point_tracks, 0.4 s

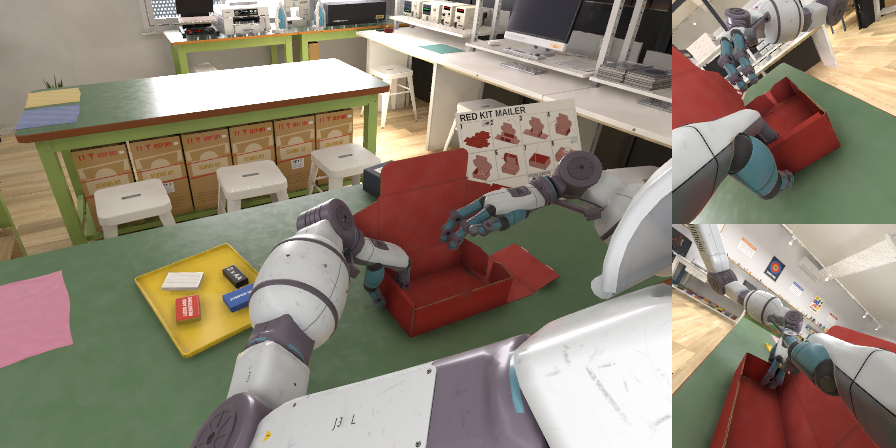R 291 50 970, -46 79 40, -87 -32 -38, 0, tips 72 127 92, 30 112 155, 5 121 158. L 111 158 995, 7 81 58, -90 30 -31, 6, tips 21 -44 152, 30 -70 154, 6 -70 153. Base. Camera 685, -1 -85 -53
0: (507.9, 200.6, 0.922)
1: (476.6, 248.2, 0.974)
2: (469.4, 245.3, 0.967)
3: (0.072, 0.127, 0.092)
4: (0.030, 0.112, 0.155)
5: (0.005, 0.121, 0.158)
10: (386.0, 253.1, 0.925)
11: (381.3, 298.3, 0.991)
12: (391.6, 294.1, 0.999)
13: (0.021, -0.044, 0.152)
14: (0.030, -0.070, 0.154)
15: (0.006, -0.070, 0.153)
base: (0.000, 0.000, 0.000)

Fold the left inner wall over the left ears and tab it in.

0: (507.7, 198.2, 0.915)
1: (476.1, 246.4, 0.966)
2: (468.9, 243.5, 0.958)
3: (0.072, 0.128, 0.092)
10: (385.5, 254.6, 0.927)
11: (381.9, 299.2, 0.993)
12: (390.0, 296.0, 0.999)
13: (0.022, -0.047, 0.152)
14: (0.029, -0.067, 0.153)
15: (0.007, -0.066, 0.152)
